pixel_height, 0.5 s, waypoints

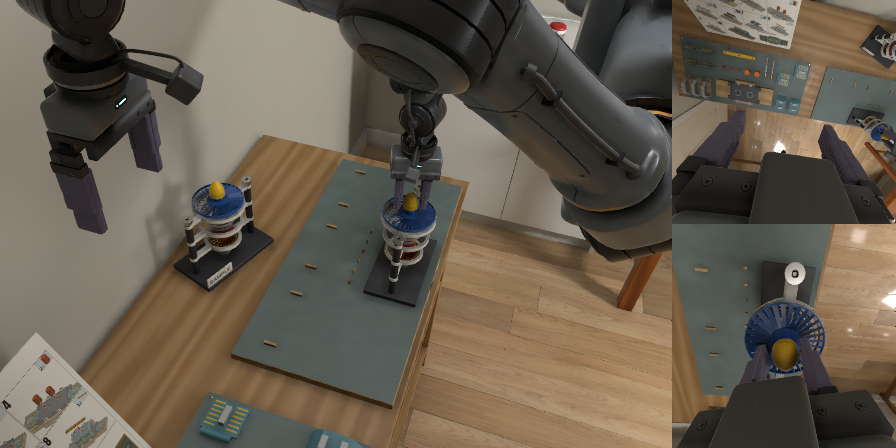R 174 824 966, 0 100 0, 100 0 -3, 40. L -210 417 500, 0 100 0, 32 0 95, 94. Base. Camera 1042, 2 68 73, 100 -3 0

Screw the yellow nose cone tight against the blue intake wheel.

R410200217500423500486 L120187625
